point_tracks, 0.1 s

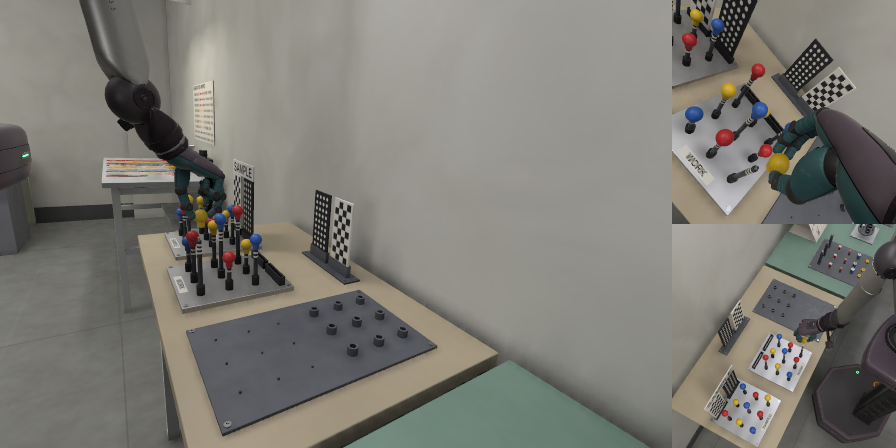R -277 -24 692, -7 96 28, 62 -17 77, 20, tips 15 29 124, 24 63 126, 6 64 125, -10 43 56, -22 42 51. Base. Camera 1208, 8 -96 -27
0: (196.5, 151.2, 0.659)
1: (189.7, 212.6, 0.677)
2: (207.7, 209.7, 0.708)
3: (0.015, 0.029, 0.124)
4: (0.024, 0.063, 0.126)
5: (0.006, 0.064, 0.125)
6: (-0.010, 0.043, 0.056)
7: (-0.022, 0.042, 0.051)
base: (0.000, 0.000, 0.000)

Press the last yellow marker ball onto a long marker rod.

0: (194.9, 154.3, 0.666)
1: (191.8, 214.5, 0.689)
2: (202.9, 212.6, 0.708)
3: (0.018, 0.054, 0.115)
4: (0.022, 0.049, 0.121)
5: (0.006, 0.053, 0.121)
7: (-0.021, 0.042, 0.051)
